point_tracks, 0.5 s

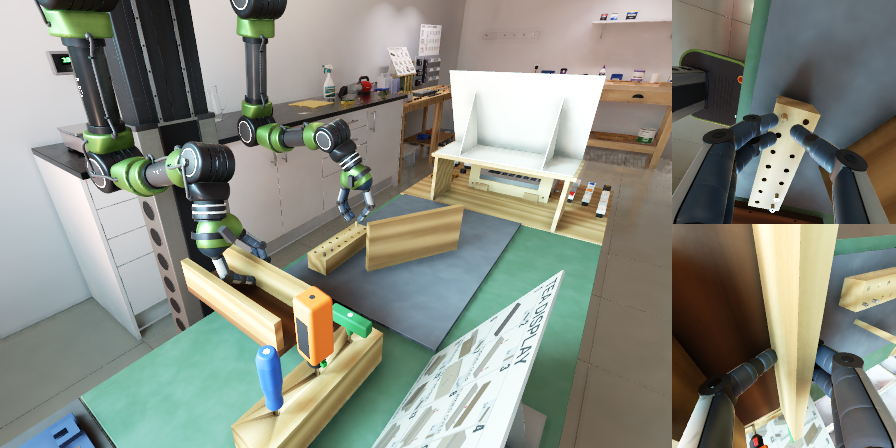R -166 100 719, 47 71 52, 55 -70 46, 13, tips 0 -15 145, 12 14 147, -12 15 147. L 56 -23 1008, 1 89 46, 89 20 -41, 13, tips 0 15 146, 12 -15 147, -12 -15 147. Base. Camera 534, -1 -89 -46
0: (215.8, 230.4, 0.657)
1: (248.5, 277.8, 0.712)
2: (259.0, 265.7, 0.727)
3: (0.000, -0.015, 0.145)
4: (0.012, 0.014, 0.147)
5: (-0.012, 0.015, 0.147)
10: (355.3, 175.2, 0.953)
11: (359.9, 216.1, 1.001)
12: (349.4, 213.9, 1.015)
13: (0.000, 0.015, 0.146)
14: (0.012, -0.015, 0.147)
15: (-0.012, -0.015, 0.147)
base: (0.000, 0.000, 0.000)

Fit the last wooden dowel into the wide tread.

0: (215.8, 230.3, 0.657)
1: (250.6, 275.2, 0.715)
2: (257.1, 267.8, 0.724)
3: (0.000, -0.010, 0.144)
4: (0.012, 0.009, 0.145)
5: (-0.012, 0.009, 0.145)
10: (355.4, 181.4, 0.960)
11: (360.0, 221.7, 1.009)
12: (349.6, 219.4, 1.022)
13: (0.000, 0.016, 0.146)
